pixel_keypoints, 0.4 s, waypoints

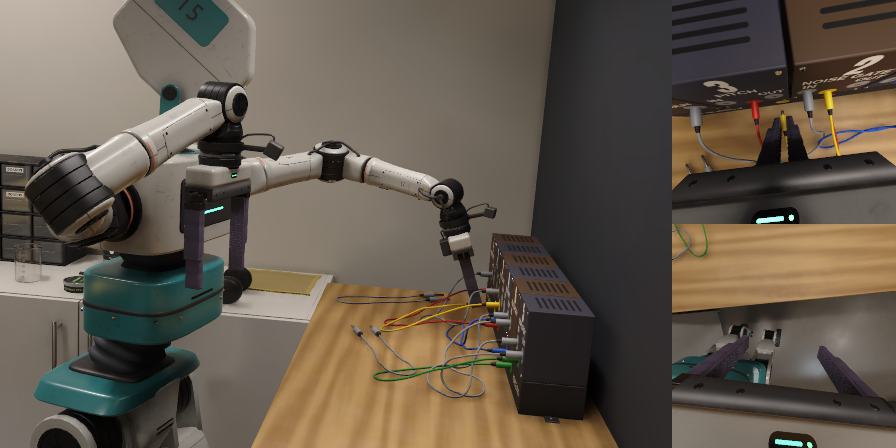R -186 73 1260, -6 98 18, -34 15 -93, 128. L 323 177 1876, 28 95 14, -10 18 -98, 10. Base. Camera 552, 6 -98 -18

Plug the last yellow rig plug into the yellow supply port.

R383455500 L626550501639624504639621498 B500500500
